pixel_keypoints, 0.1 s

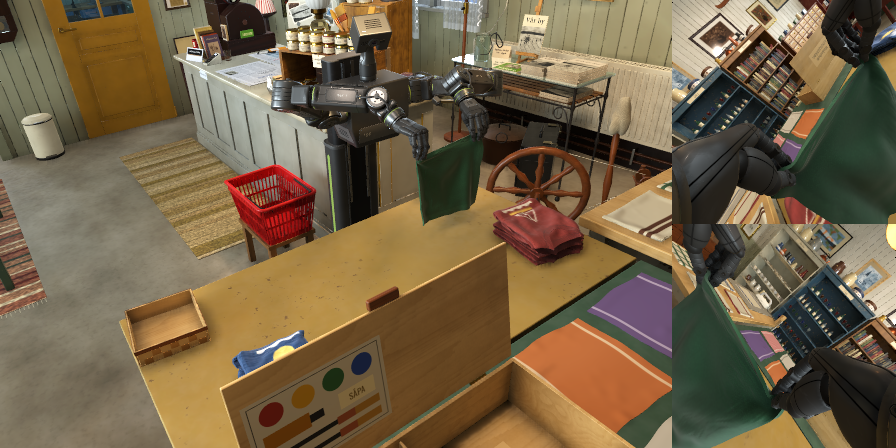R 245 -195 1443, 25 94 22, 72 -2 -70, 0, tips 13 35 104, 18 43 106, 4 42 105, -11 39 102, -23 39 92. L 418 -261 1525, 25 94 22, -13 -20 97, 0, tips 11 -34 105, 18 -43 106, 3 -42 107, -10 -38 102, -23 -39 92. Base. Camera 888, -8 -85 -52

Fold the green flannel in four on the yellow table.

R575335500581397500587396500t507539473i497476487m500488493r500501500l500501499 L629311500635370500638370500t508460473i497523487m502515491r500500500l500500500 B501498500
